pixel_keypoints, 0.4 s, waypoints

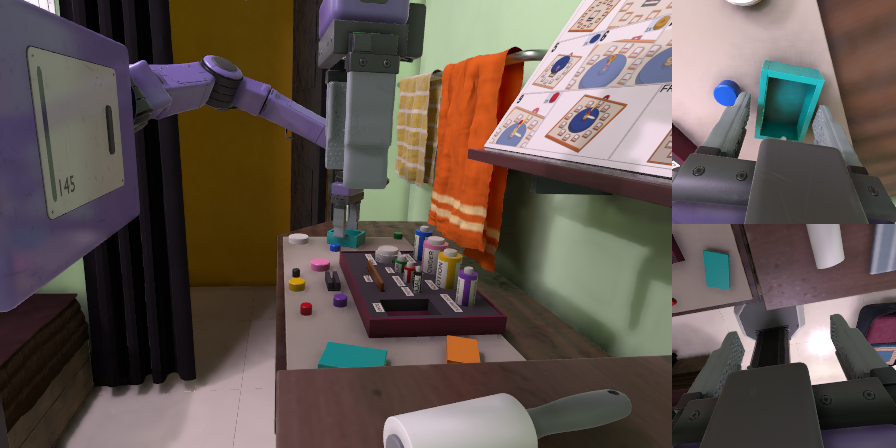R 12 -49 335, -4 97 25, 14 25 -96, 94. L 26 13 1089, -4 97 25, 45 -21 87, 69. Base. Camera 333, 4 -97 -25

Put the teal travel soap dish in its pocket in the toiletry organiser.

R523157499 L512440501516503501502515501 B500500500
